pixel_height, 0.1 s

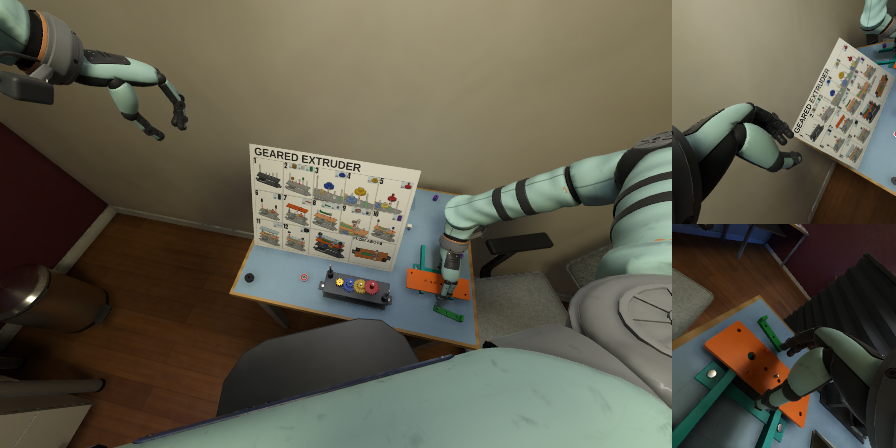R 292 639 218, 0 100 0, -21 0 -98, 72, tips 13 -3 105, 20 82 105, 5 82 106. L -251 242 320, 0 100 1, -59 1 -81, 20, tips 13 -23 105, 20 -56 105, 5 -56 105. Base. Head -13 54. Camera 679, 1 85 53, 100 -1 0

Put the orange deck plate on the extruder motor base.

R438281029500500500492t500503500i500494501m500496500 L167126437500500500501t500500500i500500500m500500500 B500500500 E500499
